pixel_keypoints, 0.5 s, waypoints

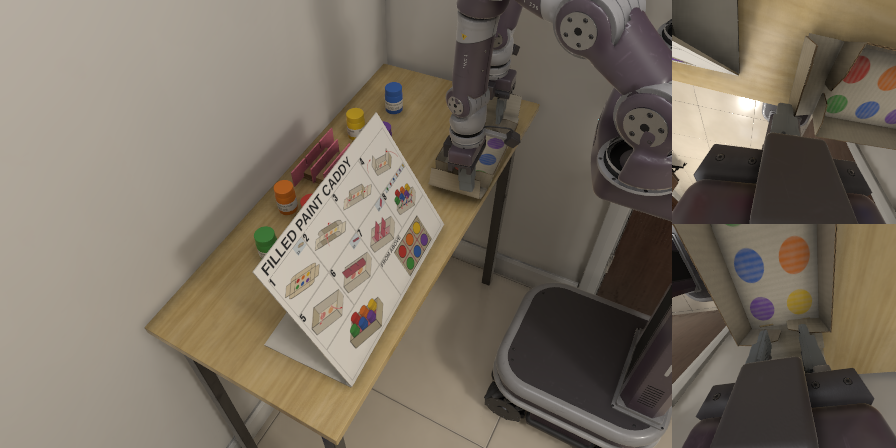R 368 -263 1386, 11 66 75, -88 -29 39, 41. L 283 -85 1241, 16 69 71, 47 -68 56, 0. Base. Camera 969, -10 -65 -75

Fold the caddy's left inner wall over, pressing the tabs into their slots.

R655276503664343502637335504 L636348504639406508632422501 B500500500
